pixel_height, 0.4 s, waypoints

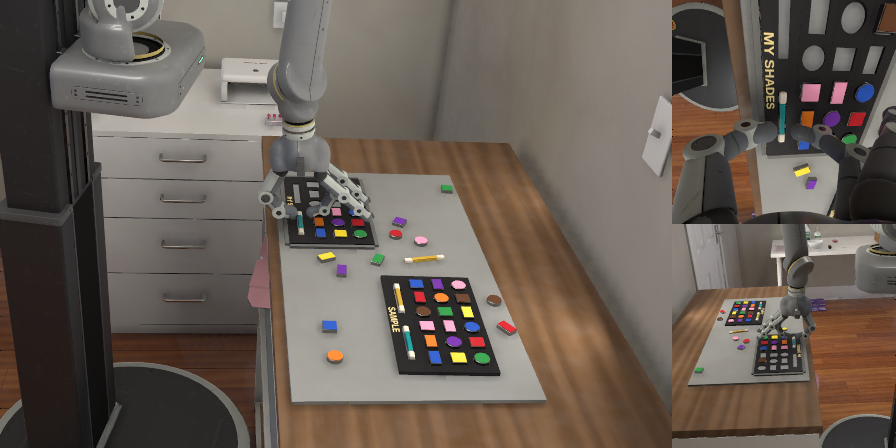R 4 864 1457, 9 100 1, 99 -9 7, 16, tips 0 -21 157, 30 124 157, 0 19 160, -30 124 157. Base. Camera 899, 4 52 86, 100 -8 0

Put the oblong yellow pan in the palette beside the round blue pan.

R311221047501547502506t500497500i500500500m500503500r500500500 B500500500
